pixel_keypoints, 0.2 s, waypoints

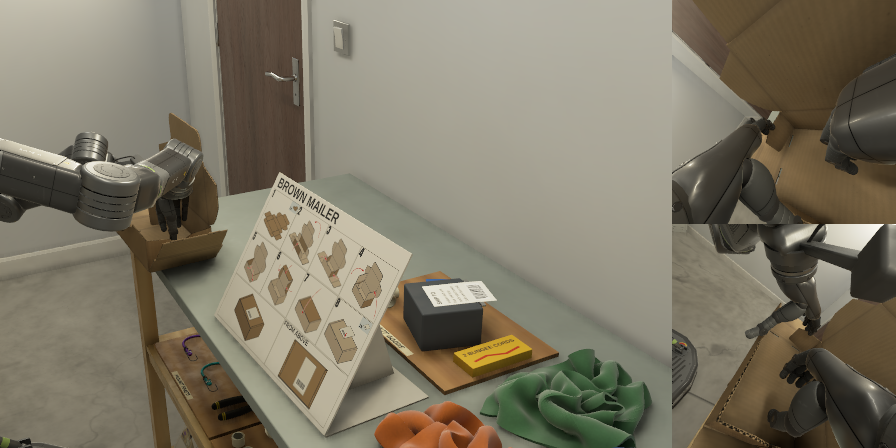R -366 16 1736, 0 92 40, -41 -36 83, 47, tips 15 18 125, 21 79 125, 4 80 125, -12 80 121, -27 82 110. L -449 -16 1820, 12 91 41, -31 42 -85, 96, tips 17 36 106, 20 -130 107, 4 -131 108, -13 -130 105, -30 -124 85. Base. Camera 1571, -1 -92 -39

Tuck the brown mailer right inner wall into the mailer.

R327406473337495473329476477t500497500i500500500m500500500r500500500l500500500 L297420503293507501320479502t499498502i500505503m502504503r500500500l500500500 B500500500
